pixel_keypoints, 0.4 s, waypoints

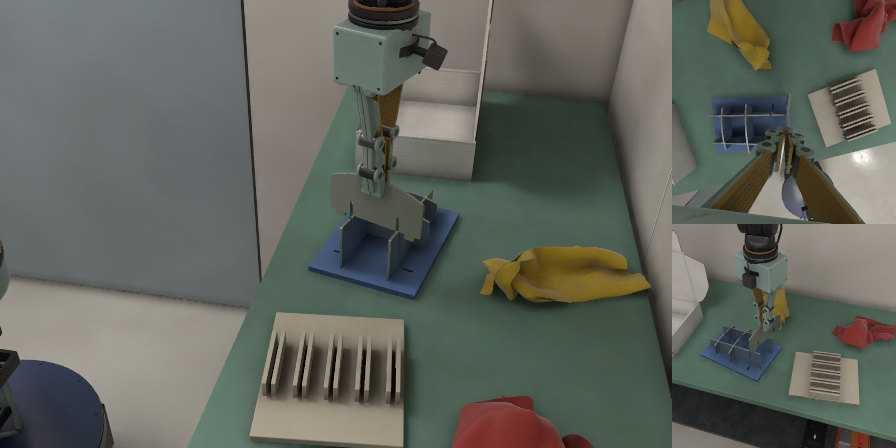R 59 -63 1072, -1 83 56, -55 47 -69, 3. Camera 743, 1 -82 -57

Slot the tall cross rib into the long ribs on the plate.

R542314530542420528537428530
